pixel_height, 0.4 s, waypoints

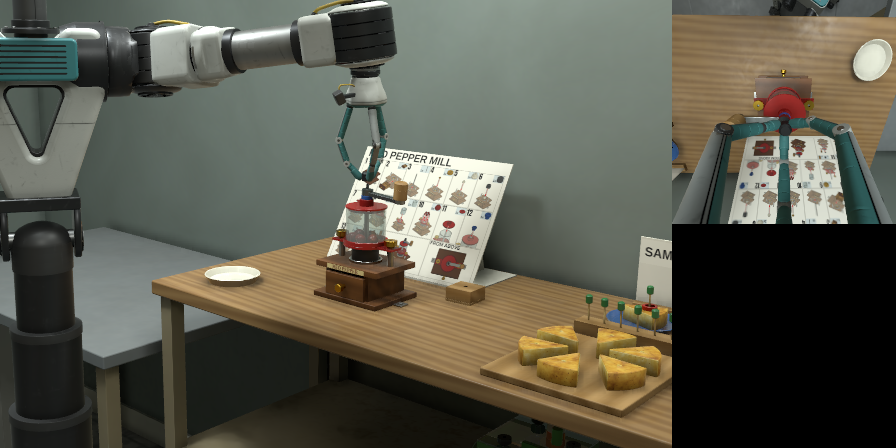R 68 304 1861, 4 100 7, -31 -5 95, 14, tips 0 -12 199, 13 7 199, -11 7 199. Base. Camera 566, 0 21 98, 100 -1 0

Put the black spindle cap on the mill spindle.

R367175259498500501486t500511496i485491494m515493494 B500500500
